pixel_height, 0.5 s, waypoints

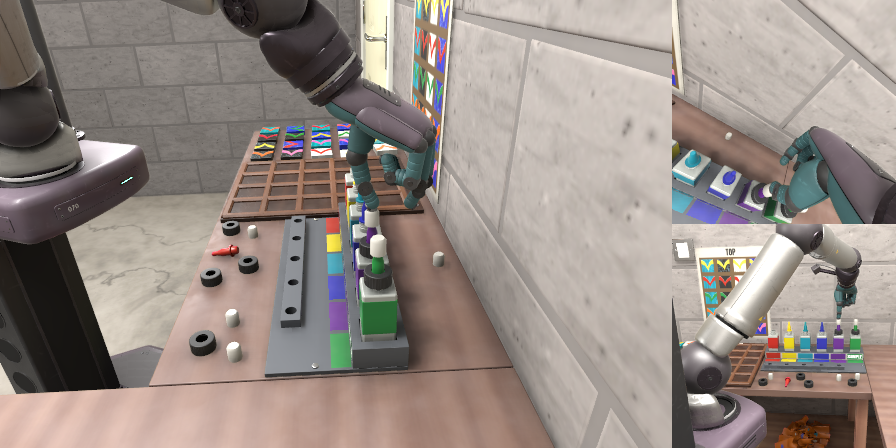R 53 210 452, 0 100 6, 100 0 -3, 15, tips 15 26 124, 15 67 126, 6 45 72, -10 41 65, -21 39 58. Base. Camera 370, -2 47 88, 100 4 0

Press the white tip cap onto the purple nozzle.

R389213140500500500499t500500500i500500500m500499501r500499501l500501501
